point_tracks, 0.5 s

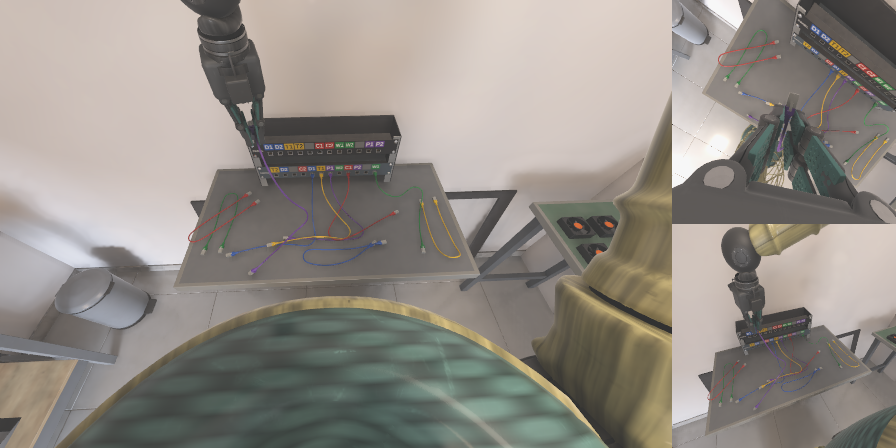R -168 -188 477, -7 45 89, 94 -27 21, 11. Base. Head -3 54. Camera 671, 0 -59 -81
0: (232.5, 67.4, 0.370)
1: (243.3, 130.8, 0.473)
2: (259.2, 127.9, 0.480)
base: (0.000, 0.000, 0.000)
head: (-0.048, 0.940)

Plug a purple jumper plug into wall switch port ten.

0: (302.0, 117.8, 0.491)
1: (301.7, 157.5, 0.598)
2: (309.7, 156.6, 0.600)
